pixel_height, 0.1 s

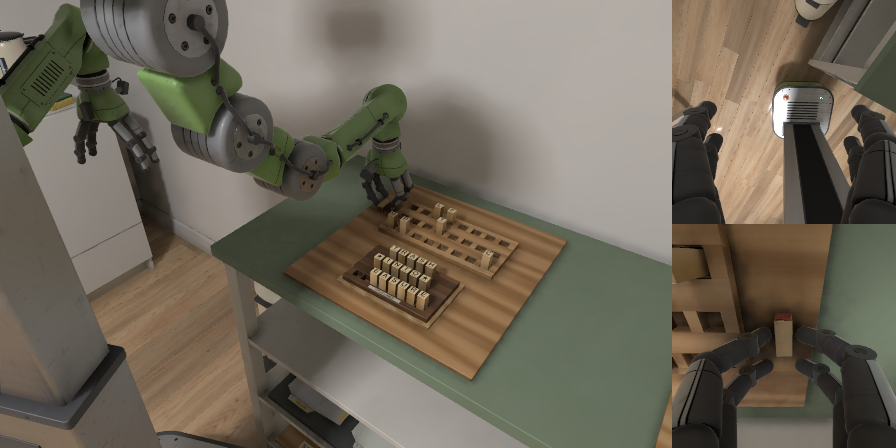R 116 638 986, 9 99 11, -79 0 61, 23, tips 19 -19 147, 18 20 146, -18 20 146, -18 -20 146. L -462 472 902, 0 100 0, 97 0 -24, 126, tips 18 74 147, 18 -74 147, -18 -74 147, -18 74 147. Base. Camera 665, -1 58 81, 100 2 0

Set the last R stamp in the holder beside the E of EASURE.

R387199026500500500499t500502500i500498500m500498500r500502500 L117157192 B500500500
